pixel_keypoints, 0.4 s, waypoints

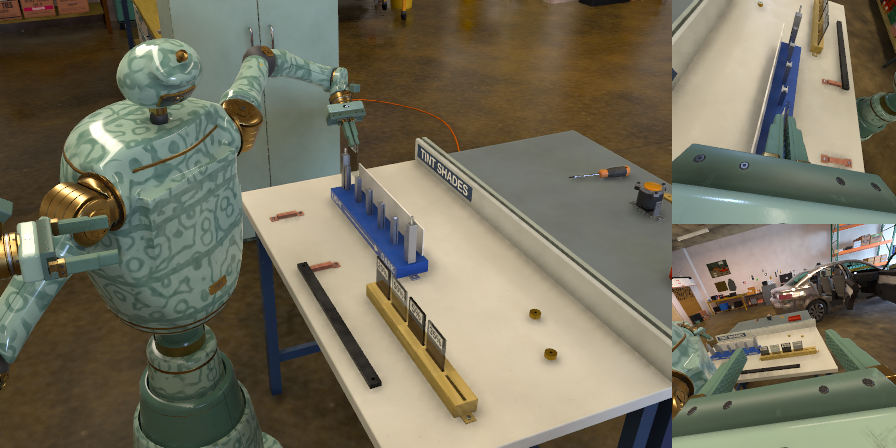R -356 23 1045, 91 -16 37, 41 43 -81, 110. L 52 -240 1994, 26 93 -25, -94 18 -30, 4. Base. Camera 1025, -2 -86 -51

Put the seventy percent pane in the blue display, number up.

R186541500 L506342511514396511518395510 B500500500
